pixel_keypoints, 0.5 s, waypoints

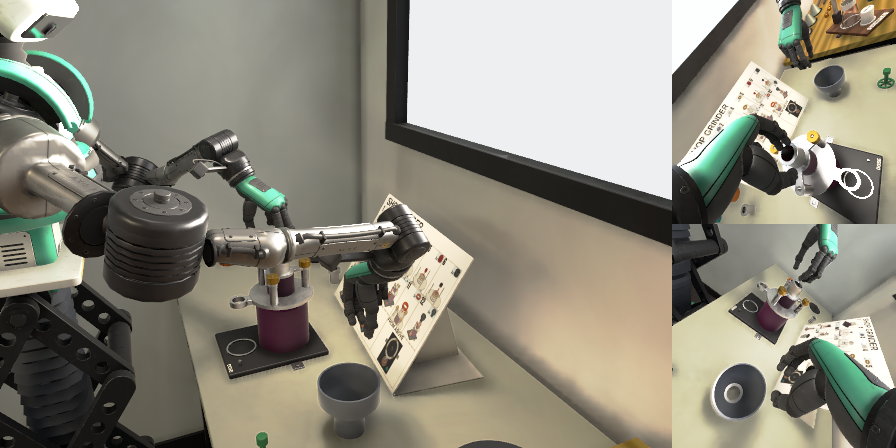R 44 165 861, 2 94 34, -37 -31 88, 30, tips 14 24 124, 24 69 125, 6 69 126, -10 40 66, -22 39 59. L -142 39 1075, 3 94 34, -93 -10 35, 36, tips 15 -22 124, 24 -72 125, 7 -72 125, -10 -41 64, -21 -39 59. Base. Camera 651, -2 -94 -35

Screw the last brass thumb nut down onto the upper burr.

R525548500533659497518635502t500500500i500499500m500500500r500500500l500500500 L425453594416530582440529600t500500500i500500500m500500500r500501502l500499499 B500500500
